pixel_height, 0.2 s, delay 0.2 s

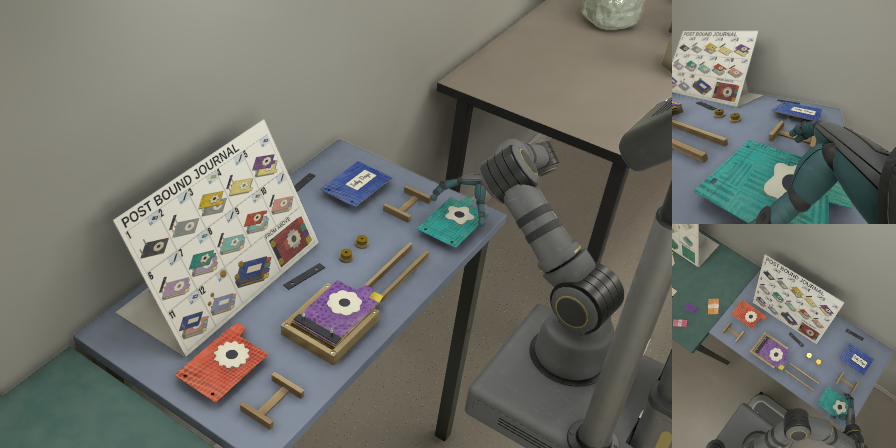R 310 1223 1506, -44 75 -50, -80 -8 59, 81, tips 13 -23 96, 18 101 97, 3 102 98. Base. Camera 1264, 2 64 76, 100 -4 0

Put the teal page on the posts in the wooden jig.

R455213036t500500500m500500500 B500500500
